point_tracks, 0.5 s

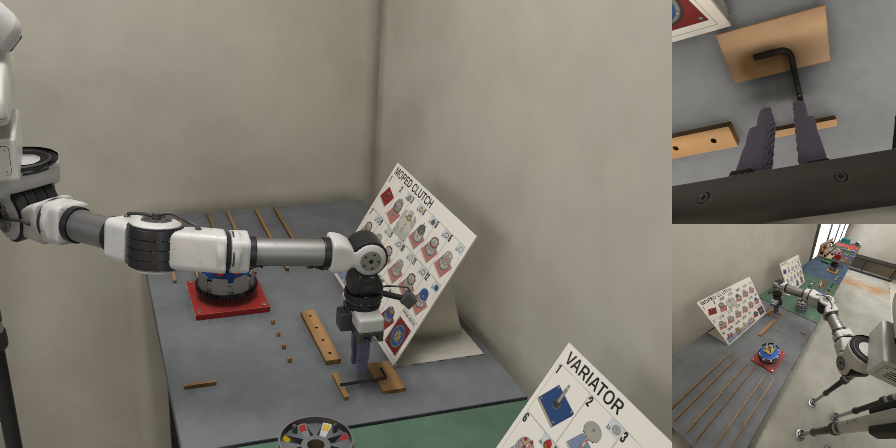R 43 256 1562, -4 92 40, 28 39 -88, 19. Base. Camera 903, 3 -92 -40
0: (361.8, 303.7, 1.514)
1: (355.1, 354.8, 1.579)
2: (361.4, 366.0, 1.545)
base: (0.000, 0.000, 0.000)

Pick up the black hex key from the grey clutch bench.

0: (368.7, 314.0, 1.509)
1: (361.9, 365.3, 1.573)
2: (368.6, 376.5, 1.539)
